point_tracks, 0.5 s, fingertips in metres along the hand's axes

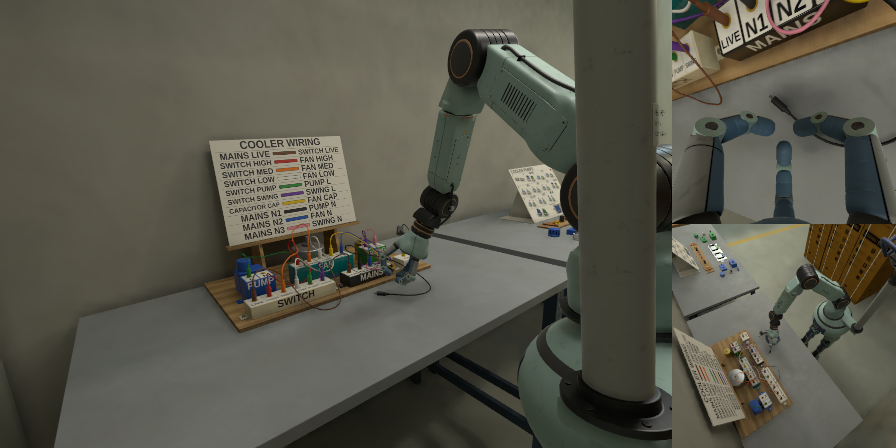R 166 155 965, -42 86 29, 89 46 -8, 23, tips 0 -20 133, 17 10 132, -16 10 133. Base. Camera 1227, -6 -97 -22
0: (413.7, 241.8, 0.930)
1: (386.5, 273.8, 0.967)
2: (399.9, 280.9, 0.963)
3 thumb: (0.000, -0.020, 0.133)
4 index: (0.017, 0.010, 0.132)
5 middle: (-0.016, 0.010, 0.133)
base: (0.000, 0.000, 0.000)

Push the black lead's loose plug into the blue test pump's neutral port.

0: (406.0, 253.9, 0.942)
1: (379.6, 284.5, 0.982)
2: (392.7, 291.8, 0.977)
5 middle: (-0.016, 0.009, 0.133)
